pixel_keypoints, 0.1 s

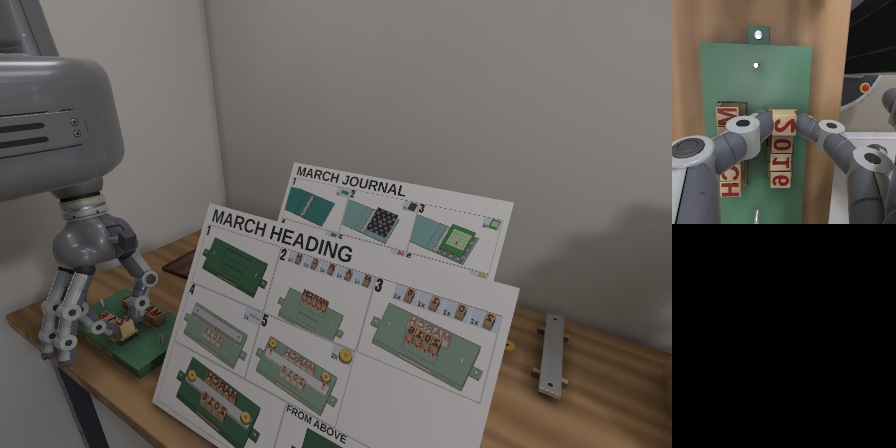R -355 156 604, 17 96 23, -53 29 -80, 17, tips 0 -21 176, 30 94 176, 0 19 178, -30 95 177. Base. Camera 1265, 2 -91 -42

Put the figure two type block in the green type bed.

R264540503293637493280646513t500509497i500500500m500486495r500500500 B500500500
